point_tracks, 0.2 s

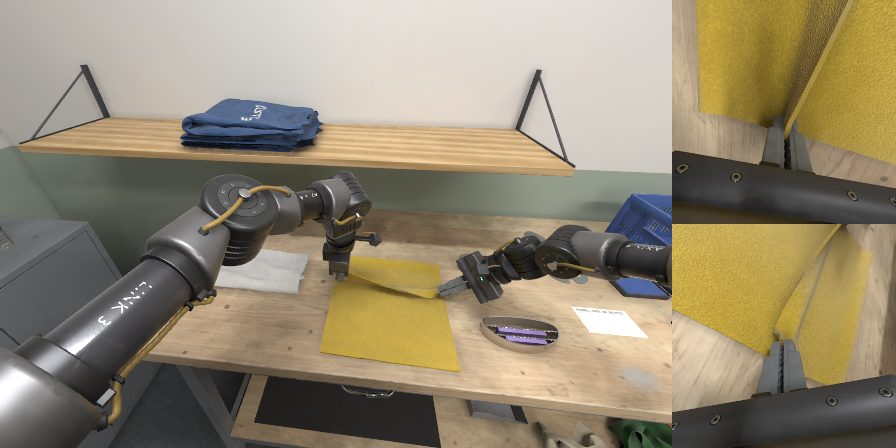R 282 172 711, -63 48 61, -41 -87 27, 3. L 14 143 750, 2 74 67, -12 67 -73, 3. Base. Head 6 34. Camera 732, 0 -82 -57
0: (488.1, 271.8, 0.638)
1: (445.6, 293.1, 0.708)
2: (441.1, 285.0, 0.714)
10: (340.0, 245.1, 0.670)
11: (339.7, 278.6, 0.742)
12: (340.7, 271.8, 0.759)
base: (0.000, 0.000, 0.000)
head: (0.098, 0.602)

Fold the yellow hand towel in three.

0: (488.3, 272.8, 0.638)
1: (445.7, 294.2, 0.707)
2: (441.5, 286.7, 0.713)
10: (339.8, 245.6, 0.671)
11: (339.4, 278.9, 0.743)
12: (340.2, 273.0, 0.758)
